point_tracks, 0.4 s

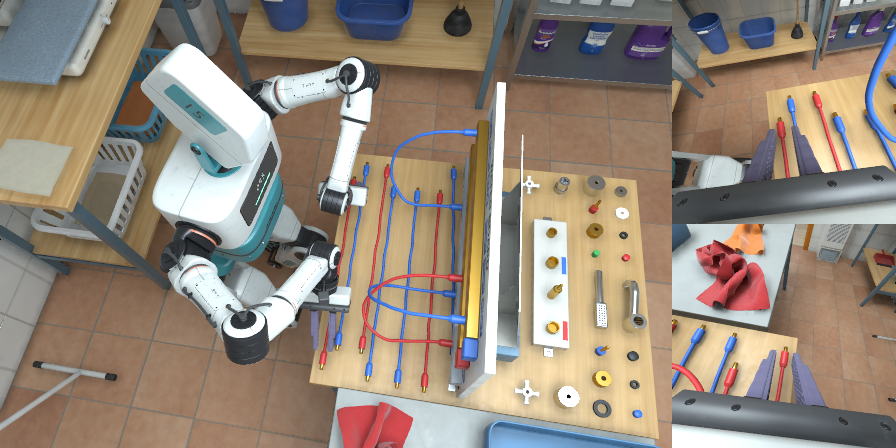R -32 309 1307, -2 91 42, -99 -8 12, 28. L 48 -115 1506, 21 -23 95, 97 14 -18, 28. Base. Camera 2159, -8 -43 -90
0: (322.9, 303.9, 1.257)
1: (331.6, 344.4, 1.304)
2: (313.2, 342.4, 1.309)
10: (343.6, 191.1, 1.392)
11: (359.3, 185.3, 1.502)
12: (343.4, 183.2, 1.510)
base: (0.000, 0.000, 0.000)

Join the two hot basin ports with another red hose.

0: (322.3, 304.8, 1.265)
1: (329.7, 344.9, 1.313)
2: (311.5, 342.2, 1.319)
10: (343.8, 190.6, 1.400)
11: (358.1, 183.7, 1.510)
12: (342.2, 182.0, 1.518)
